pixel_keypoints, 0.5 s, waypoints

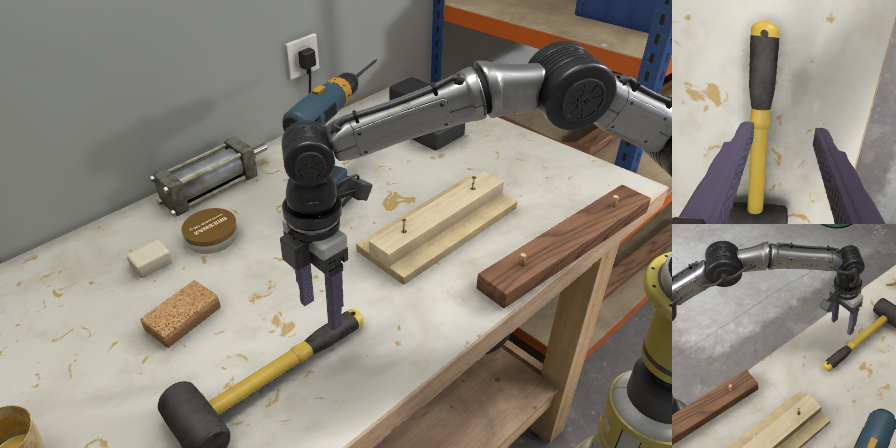R -21 112 786, 4 80 60, 64 44 -63, 50. Camera 691, -7 -78 -62

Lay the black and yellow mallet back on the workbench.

R496498488484585489517626489
